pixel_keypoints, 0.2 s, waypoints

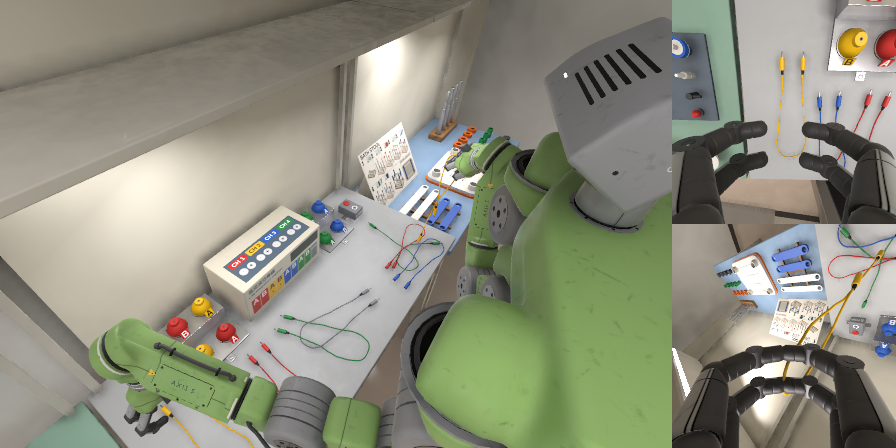R 371 -186 1030, 0 -14 99, -75 65 9, 0, tips 18 -5 131, 18 4 131, -18 4 129, -18 -5 129. L -351 387 729, -3 73 68, 58 -54 61, 33, tips 18 25 131, 18 -24 130, -18 -24 130, -18 24 130. Base. Camera 977, 3 -73 -68

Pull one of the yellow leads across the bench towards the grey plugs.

R637404500t500520483i500470471m500473478r500527476 L316734500345755497325783503t500500500i500499500m500499500r500501500 B500500500
